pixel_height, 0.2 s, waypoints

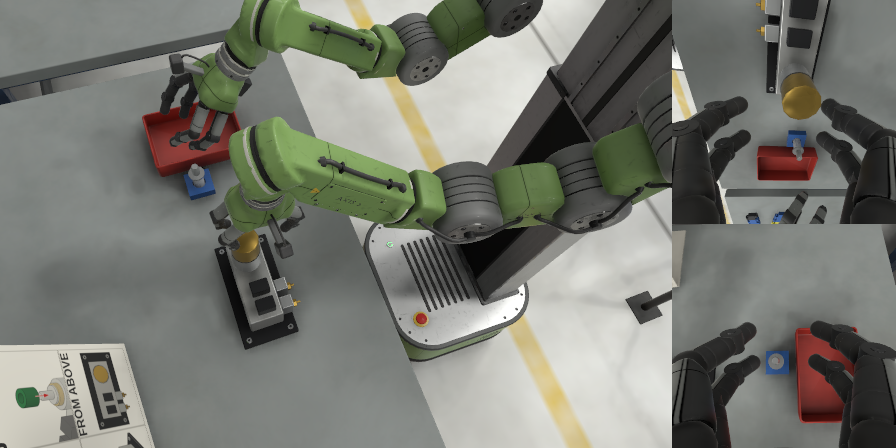R -194 779 530, -60 77 -23, -35 0 94, 49, tips 18 -33 147, 18 33 147, -18 33 147, -18 -33 147. L -57 779 352, -11 99 12, -91 -5 -42, 67, tips 18 42 147, 18 -42 147, -18 -42 147, -18 42 147. Base. Camera 966, 8 91 42, 100 -9 0

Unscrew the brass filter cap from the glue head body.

R180124187500500500501t500500500i500501500m500501500r500500500 L243225189489541497500t500500500i500500500m500500500r500500500 B500500500
